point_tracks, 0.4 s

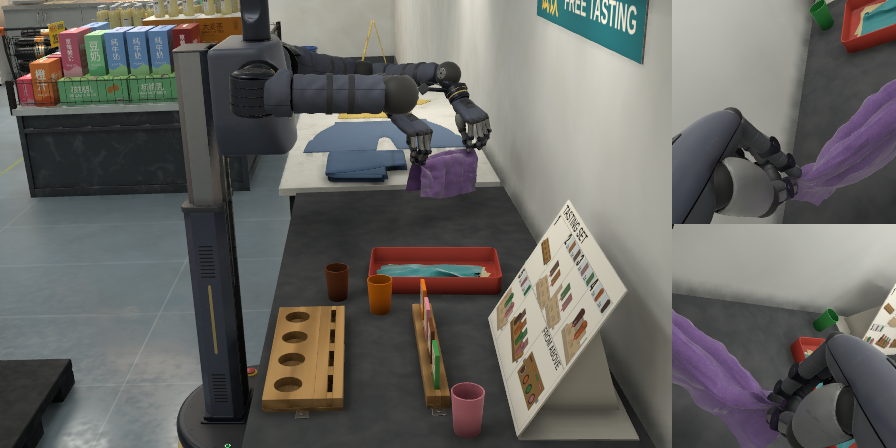R 224 -170 2127, 9 95 29, 72 14 -68, 0, tips 15 37 124, 21 51 126, 4 47 117, -12 52 122, -28 54 109. L 372 -214 2235, 8 95 29, -48 -22 85, 0, tips 13 -43 124, 22 -53 126, 5 -53 115, -12 -58 122, -28 -60 109. Base. Camera 785, -4 -94 -35
0: (416.7, 114.3, 2.092)
1: (416.3, 158.8, 2.134)
2: (422.3, 159.4, 2.120)
3: (0.015, 0.037, 0.124)
4: (0.021, 0.051, 0.126)
5: (0.004, 0.047, 0.117)
6: (-0.012, 0.052, 0.122)
7: (-0.028, 0.054, 0.109)
10: (466.6, 103.7, 2.200)
11: (465.8, 146.0, 2.243)
12: (470.3, 147.0, 2.226)
13: (0.013, -0.043, 0.124)
14: (0.022, -0.053, 0.126)
15: (0.005, -0.053, 0.115)
16: (-0.012, -0.058, 0.122)
17: (-0.028, -0.060, 0.109)
base: (0.000, 0.000, 0.000)

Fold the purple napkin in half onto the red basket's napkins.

0: (414.0, 114.4, 2.085)
1: (413.8, 159.0, 2.125)
2: (419.2, 159.8, 2.110)
3: (0.017, 0.052, 0.118)
4: (0.020, 0.039, 0.121)
5: (0.005, 0.043, 0.115)
6: (-0.012, 0.053, 0.122)
10: (469.3, 104.4, 2.177)
11: (468.9, 147.2, 2.219)
12: (472.8, 148.3, 2.201)
13: (0.017, -0.060, 0.117)
14: (0.020, -0.041, 0.122)
15: (0.005, -0.048, 0.112)
17: (-0.028, -0.061, 0.109)
